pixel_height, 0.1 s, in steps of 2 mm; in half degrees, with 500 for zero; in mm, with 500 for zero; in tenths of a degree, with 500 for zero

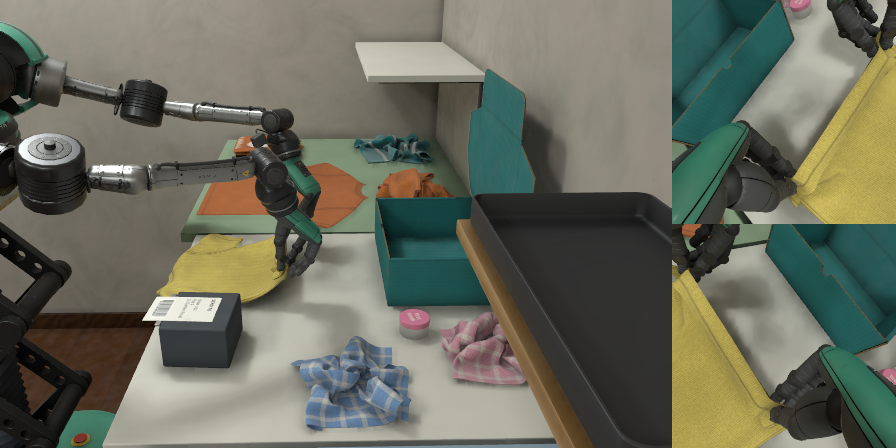R -95 541 1063, -31 95 -1, 84 28 46, 0, tips 14 37 125, 22 52 126, 3 52 126, -12 47 122, -28 49 110. L -101 542 1274, -31 95 -2, -87 -27 41, 0, tips 14 -41 125, 22 -52 126, 5 -51 126, -12 -47 122, -28 -49 109. Base. Camera 1418, 0 40 92, 100 0 0

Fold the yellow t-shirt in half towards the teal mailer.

R283264438500500500501t506541477i497474487m502487493r500500500l500500500 L287220438t506461478i497525488m500511494l500500500 B503500500
